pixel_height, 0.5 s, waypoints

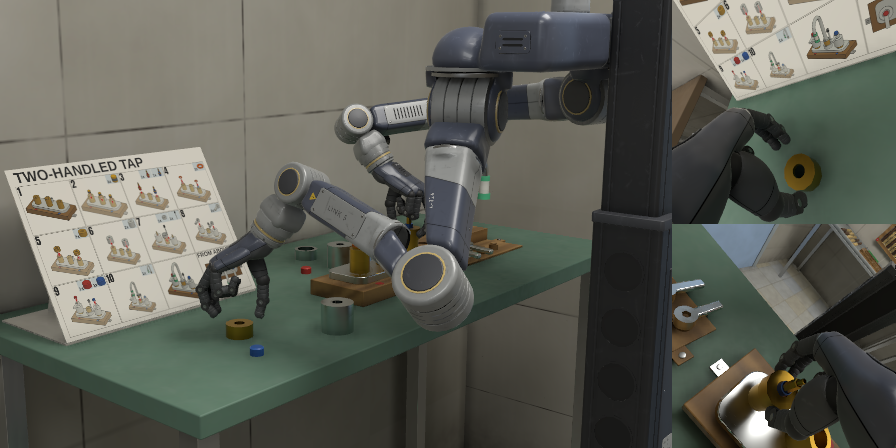R 146 386 1798, 0 100 -1, 92 0 -38, 37, tips 15 21 124, 25 73 125, 5 73 125, -10 40 61, -21 40 55. L -160 441 1435, 0 100 0, 98 0 -18, 59, tips 15 -10 124, 24 -83 125, 7 -84 125, -10 -40 66, -21 -39 59. Base. Camera 487, 0 20 98, 100 0 0

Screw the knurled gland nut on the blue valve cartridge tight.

R408228100501591499485t502528492i498485496m500485495r500500497l500501497 L236308046500500500499t500500500i500500500m500500500r500500500l500500500 B500500500
